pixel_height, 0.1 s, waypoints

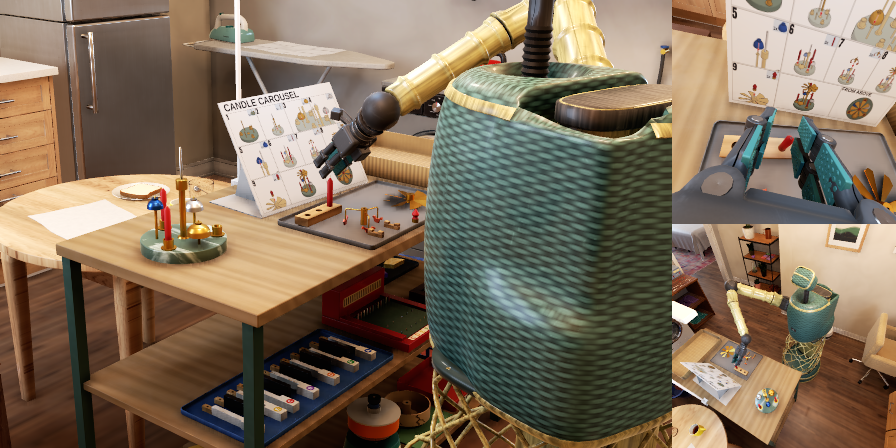R -4 572 2059, -49 69 53, 74 0 68, 32. Base. Camera 708, 1 33 94, 100 -2 0

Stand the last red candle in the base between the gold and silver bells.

R333164132500503499500 B500500500
